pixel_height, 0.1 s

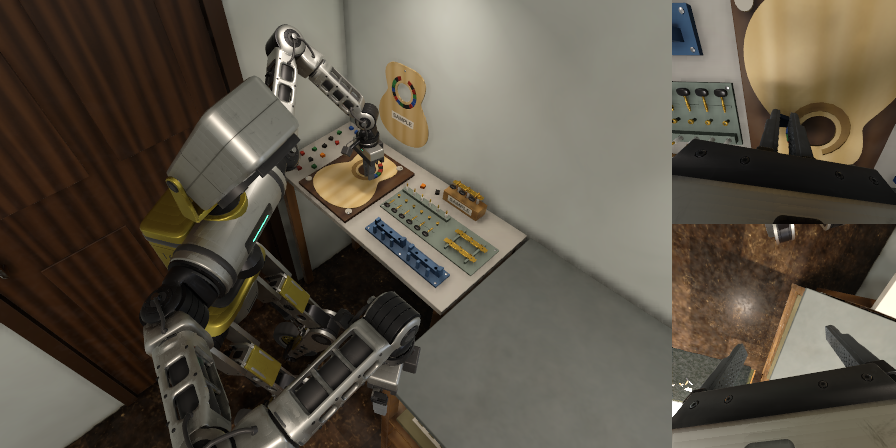R 38 728 265, 0 100 0, 31 0 95, 110. L 38 904 974, 2 100 -8, -45 8 89, 13. Base. Camera 950, -6 76 65, 100 8 0

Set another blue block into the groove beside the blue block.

L368171039500523498487 B500500500
